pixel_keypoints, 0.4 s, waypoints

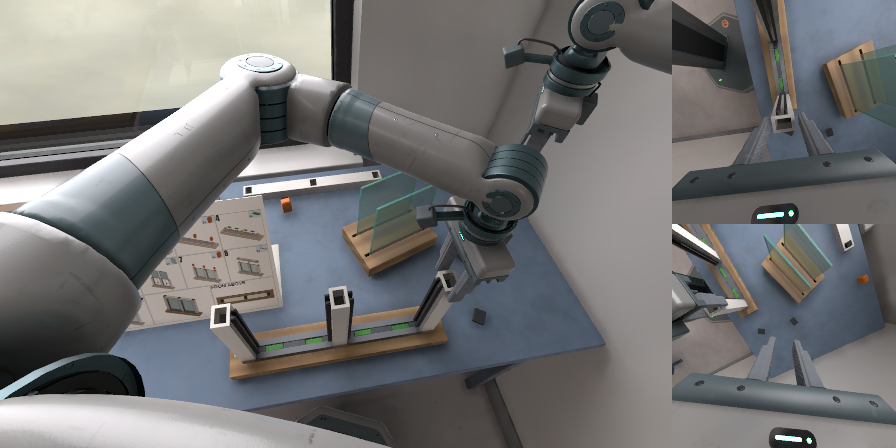R 323 -96 595, 0 59 81, 45 -72 53, 32. L 206 102 599, 1 59 81, -15 -80 58, 52. Base. Head 14 54. Camera 807, 0 -59 -81

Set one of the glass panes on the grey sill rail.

R634346609618436592610408593 L606494427582530441595584437 B500500500
